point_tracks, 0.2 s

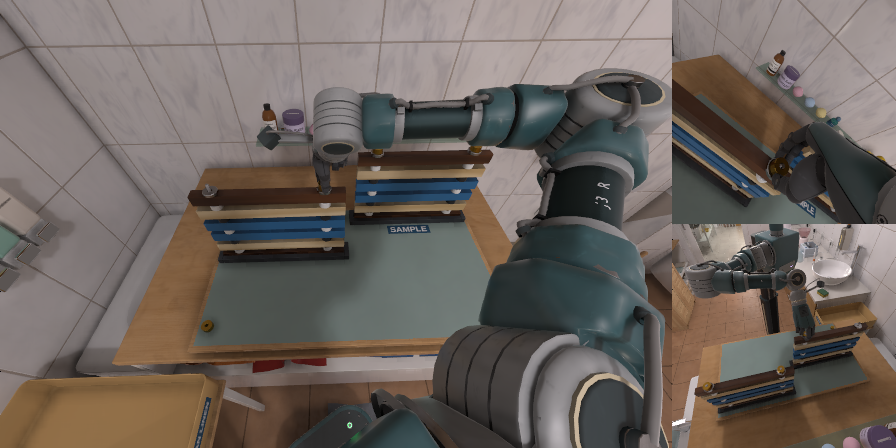R -26 -92 569, -1 64 76, -12 -76 64, 18, tips 14 30 124, 24 64 125, 6 64 125, -10 43 56, -22 42 51. Base. Head -32 50. Camera 1520, 0 -65 -76
0: (321.3, 132.8, 0.477)
1: (324.1, 187.6, 0.557)
2: (322.5, 176.4, 0.581)
3: (0.014, 0.030, 0.124)
4: (0.024, 0.064, 0.125)
5: (0.006, 0.064, 0.125)
6: (-0.010, 0.043, 0.056)
7: (-0.022, 0.042, 0.051)
base: (0.000, 0.000, 0.000)
head: (-0.559, 0.865)

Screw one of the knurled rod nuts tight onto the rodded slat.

0: (320.0, 132.0, 0.477)
1: (320.6, 184.5, 0.562)
2: (324.7, 178.1, 0.575)
3: (0.017, 0.047, 0.118)
4: (0.022, 0.056, 0.122)
5: (0.006, 0.055, 0.121)
